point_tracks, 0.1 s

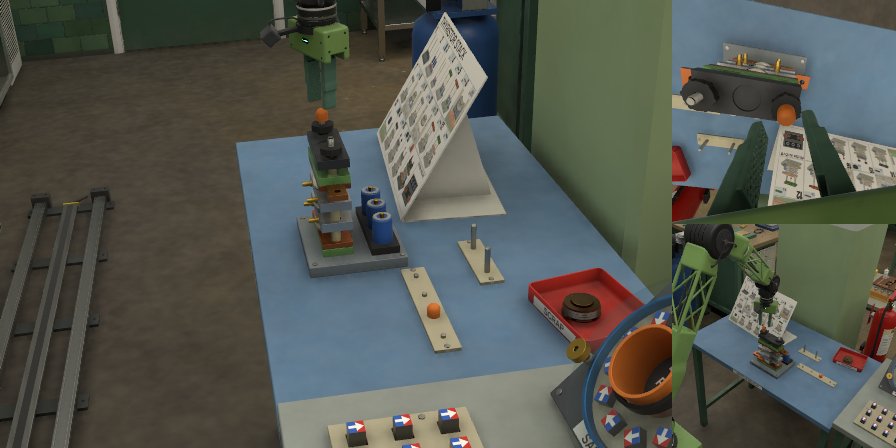R -23 -199 1564, 5 88 47, -54 -37 75, 36. Base. Camera 793, -5 -89 -46
0: (317.1, 32.4, 1.507)
1: (330.1, 107.8, 1.543)
2: (312.2, 98.5, 1.585)
base: (0.000, 0.000, 0.000)

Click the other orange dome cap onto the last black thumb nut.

0: (323.9, 28.8, 1.484)
1: (336.8, 105.5, 1.519)
2: (318.4, 96.1, 1.561)
